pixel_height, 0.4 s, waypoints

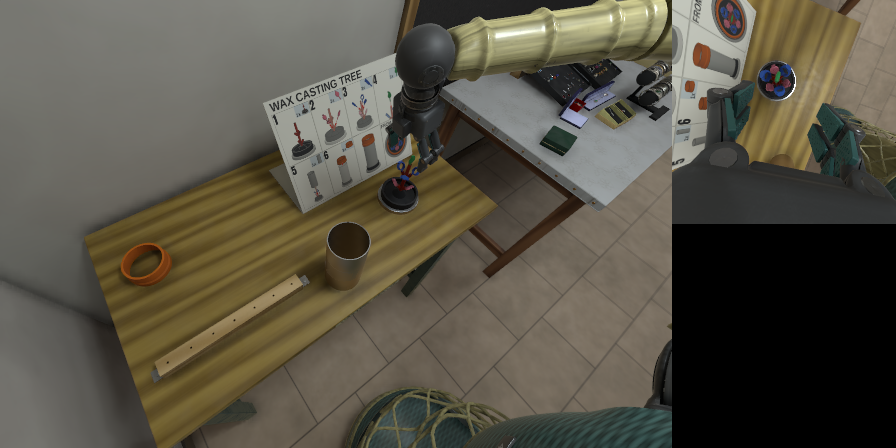R 196 471 493, 21 97 16, 60 0 -80, 81. Base. Camera 707, 5 85 53, 100 -6 0

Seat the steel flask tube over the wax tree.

R393166263492501509531 B500500500
